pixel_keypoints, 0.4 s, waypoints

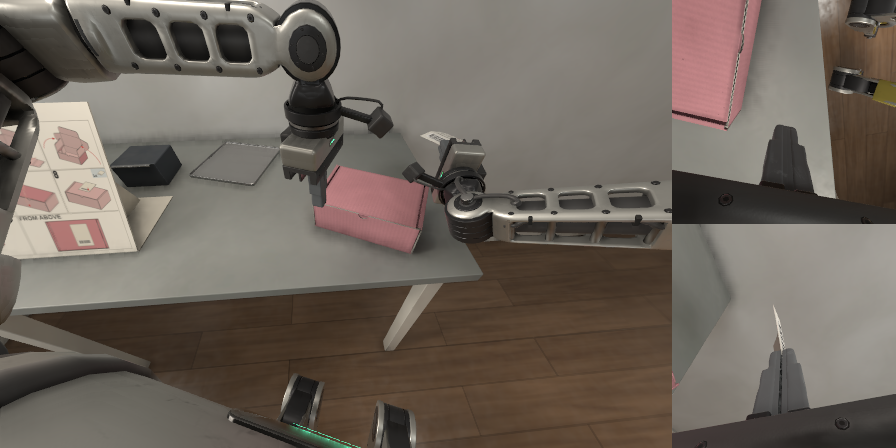R 230 -162 471, 15 -73 67, 0 -67 -74, 0. L -29 -44 381, -1 67 74, -32 70 -64, 0. Base. Head 15 48. Camera 418, 0 -67 -74

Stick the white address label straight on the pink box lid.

R612441494601394490602384500 L482350531483458525487447524
